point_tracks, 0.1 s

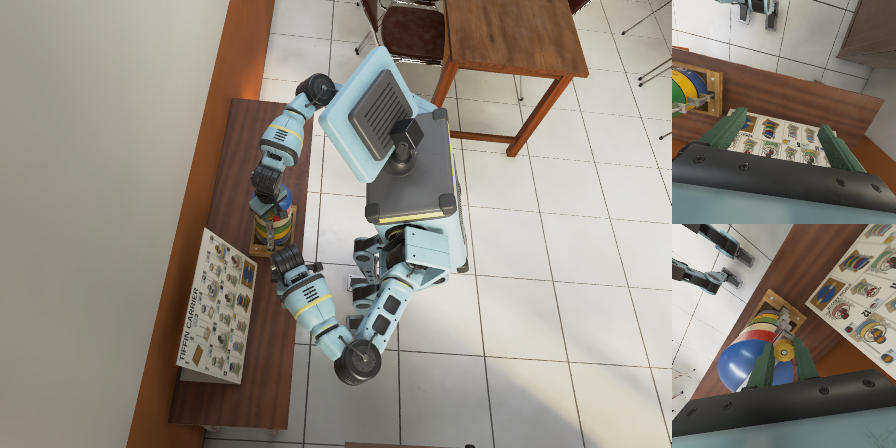R -213 -29 1480, -10 46 88, -67 62 -40, 26. L -145 190 1382, -9 46 88, -4 89 -46, 100. Base. Camera 1586, 10 -47 -88
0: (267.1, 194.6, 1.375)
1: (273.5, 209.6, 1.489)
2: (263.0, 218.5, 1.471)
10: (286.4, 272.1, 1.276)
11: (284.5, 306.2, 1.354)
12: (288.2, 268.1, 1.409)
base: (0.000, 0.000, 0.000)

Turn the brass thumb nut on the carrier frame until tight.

0: (266.9, 194.4, 1.375)
1: (274.5, 208.5, 1.492)
2: (261.5, 219.2, 1.469)
10: (286.3, 272.2, 1.276)
11: (284.4, 306.3, 1.354)
12: (288.2, 268.2, 1.409)
